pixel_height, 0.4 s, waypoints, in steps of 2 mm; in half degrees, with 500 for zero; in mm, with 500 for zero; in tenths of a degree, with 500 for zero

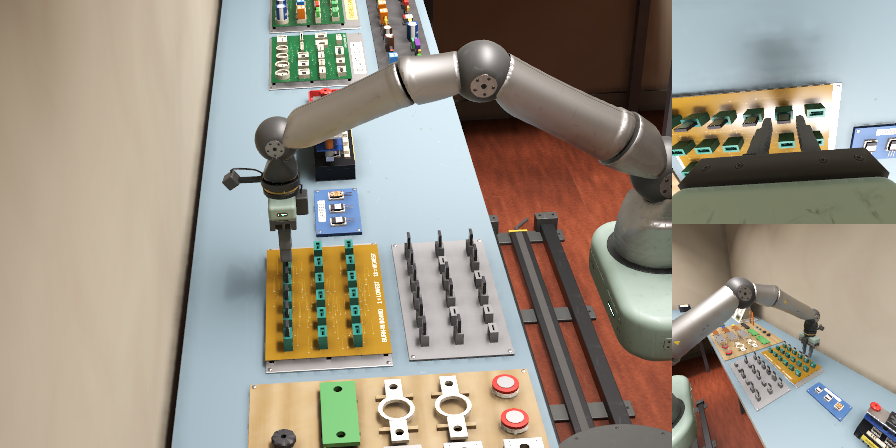R -134 1111 1688, 0 100 0, -5 0 100, 34. Base. Camera 1984, -2 53 85, 100 4 0

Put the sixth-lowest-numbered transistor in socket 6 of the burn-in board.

R365249444 B500500500
